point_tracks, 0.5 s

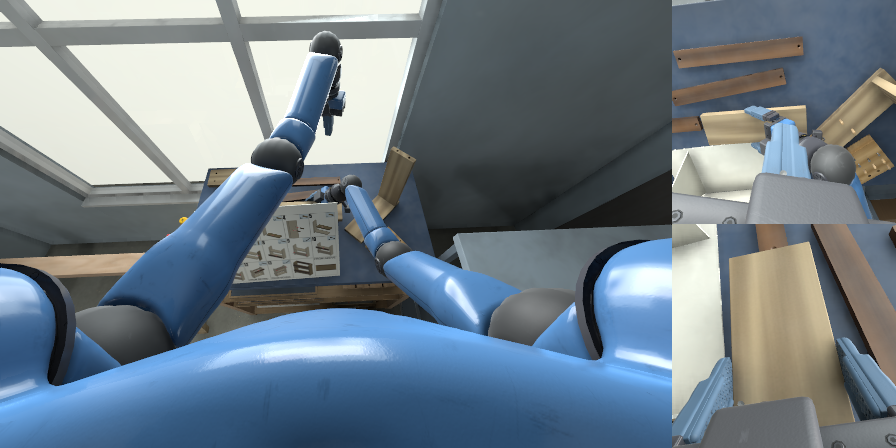R -108 -55 910, -72 35 60, -3 -88 47, 90. L -23 -307 732, 0 47 88, 97 21 -11, 0. Base. Head -2 62. Camera 1677, 0 -47 -88
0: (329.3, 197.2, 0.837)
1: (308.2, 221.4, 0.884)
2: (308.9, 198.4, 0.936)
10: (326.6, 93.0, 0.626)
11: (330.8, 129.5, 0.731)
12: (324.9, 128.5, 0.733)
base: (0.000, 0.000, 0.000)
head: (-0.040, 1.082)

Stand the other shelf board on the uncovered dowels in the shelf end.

0: (339.1, 194.8, 0.798)
1: (318.8, 216.9, 0.868)
2: (320.5, 194.1, 0.904)
10: (326.6, 93.0, 0.626)
11: (330.8, 129.6, 0.731)
12: (324.9, 128.6, 0.733)
